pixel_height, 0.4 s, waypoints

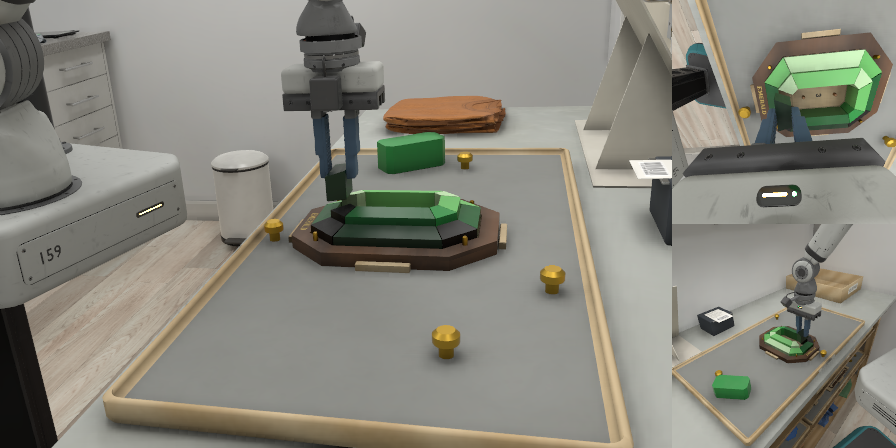R -12 237 819, 0 100 0, 97 0 -24, 21. Camera 340, -2 35 93, 100 7 0

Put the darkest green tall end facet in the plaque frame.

R342184080500500500479
